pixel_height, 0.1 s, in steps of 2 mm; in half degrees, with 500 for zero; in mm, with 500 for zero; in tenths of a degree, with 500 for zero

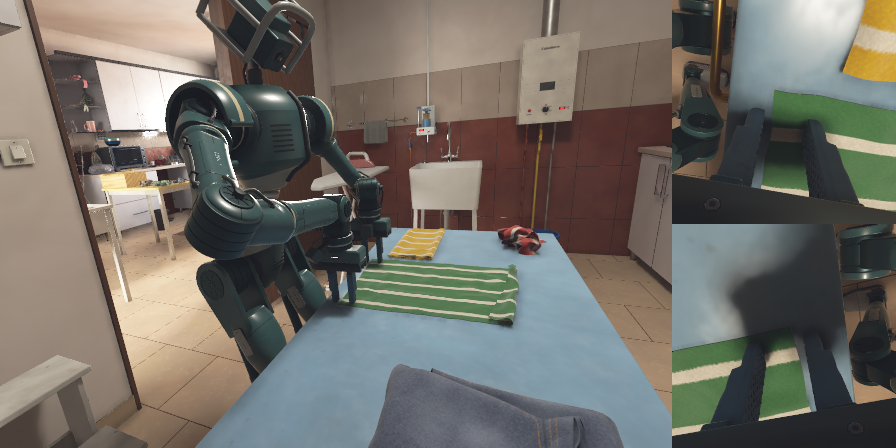R -9 359 700, 3 100 -1, -92 3 40, 31. L 83 359 931, 3 100 -2, 91 -3 -41, 31. Base. Camera 1172, -2 25 97, 100 8 0

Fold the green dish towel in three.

R343297405500500501501 L372258405500500500501 B500500500
